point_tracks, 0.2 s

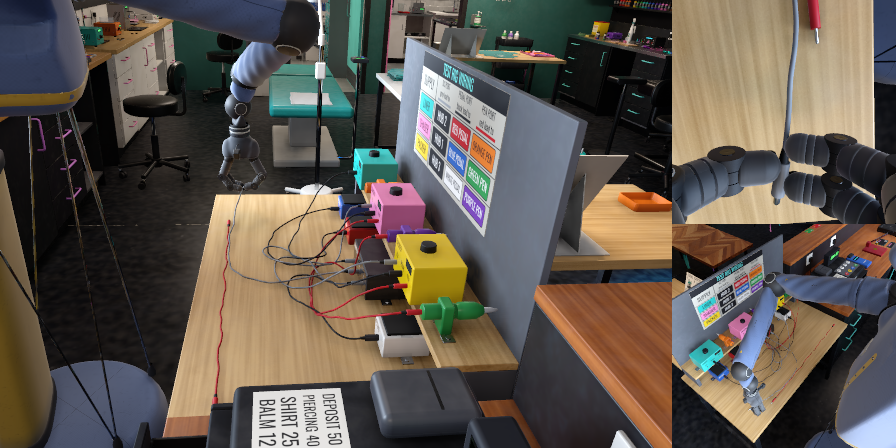R -291 -109 1678, -2 90 44, -100 -5 5, 2, tips 0 -14 158, 15 10 160, -15 11 160. Base. Camera 1501, 5 -90 -43
0: (240.2, 152.0, 1.625)
1: (245.9, 188.6, 1.677)
2: (239.0, 188.3, 1.678)
3: (0.000, -0.014, 0.158)
4: (0.015, 0.010, 0.160)
5: (-0.015, 0.011, 0.160)
base: (0.000, 0.000, 0.000)

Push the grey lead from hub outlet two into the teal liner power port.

0: (243.6, 141.4, 1.614)
1: (249.4, 178.8, 1.664)
2: (243.4, 178.3, 1.668)
3: (0.000, -0.011, 0.157)
4: (0.015, 0.009, 0.159)
5: (-0.015, 0.009, 0.159)
